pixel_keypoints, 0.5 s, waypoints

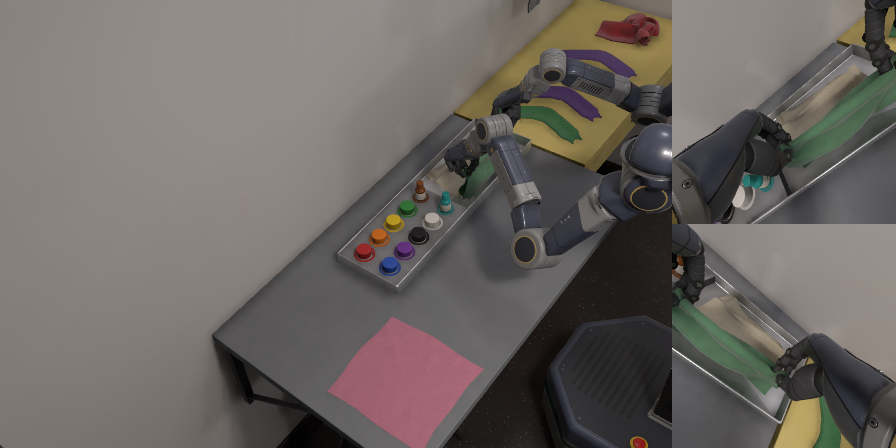R 474 -266 1995, 14 75 65, -82 -28 50, 0, tips 15 43 122, 25 54 126, 7 59 124, -10 43 56, -22 42 51. L 347 -137 1907, 20 69 70, 67 42 -61, 0, tips 17 -44 122, 25 -56 126, 5 -51 123, -10 -43 56, -22 -41 51. Base. Camera 2207, -11 -68 -72

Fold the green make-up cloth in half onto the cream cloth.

R658305517665361513658360513t503523489i495486494m499492496r500500500l500500500 L616373515627427511621424511t501479490i496514494m500507495r500500500l501501501 B500500500
